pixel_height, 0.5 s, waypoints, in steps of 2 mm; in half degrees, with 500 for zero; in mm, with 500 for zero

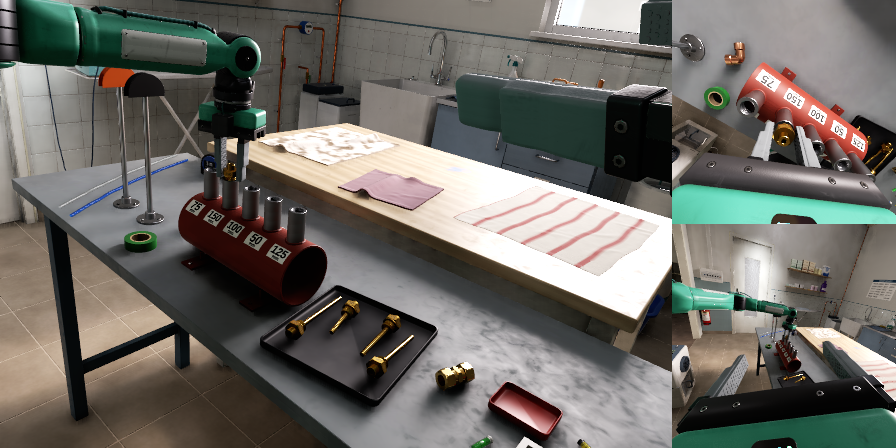R 114 9 237, -47 7 88, 82 -33 47, 110. L -164 302 889, 0 100 0, 95 0 -30, 30. Camera 1291, 4 40 92, 99 -11 0

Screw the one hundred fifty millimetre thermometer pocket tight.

R584057641500500500500 L230171495499638501471
